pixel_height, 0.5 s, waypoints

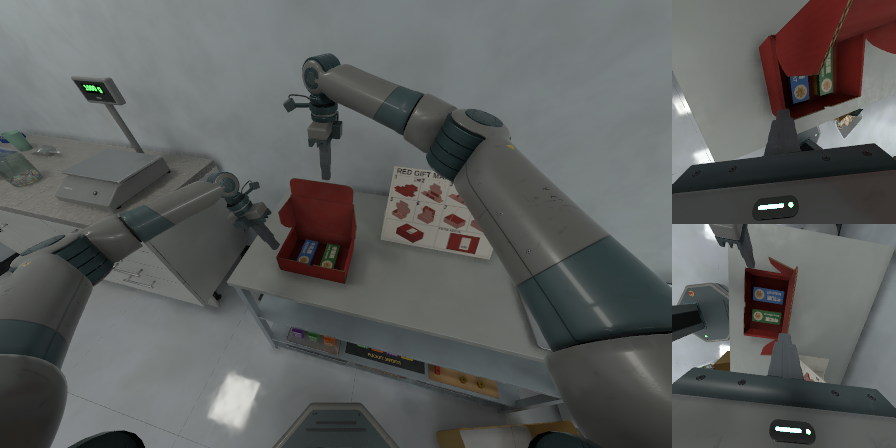R -30 379 584, 0 100 0, 24 0 97, 0. L -213 606 496, 41 90 -11, 88 -43 -23, 0. Base. Head 0 45. Camera 718, 0 71 70, 100 0 0

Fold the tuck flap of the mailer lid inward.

R324174339500500500501 L273244111500500500500 B500500500 E501500
